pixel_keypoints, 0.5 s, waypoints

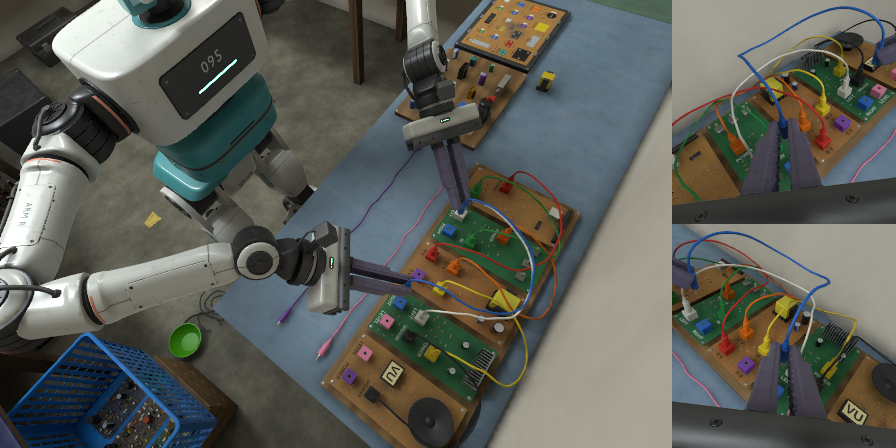R 112 105 607, 86 25 43, -3 89 -46, 10. L 235 -42 670, 30 94 14, -95 31 -5, 10. Base. Camera 745, -10 -45 -89

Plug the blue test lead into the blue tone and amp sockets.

R503584601559593587559610596 L597400588608488584618482583 B500500500
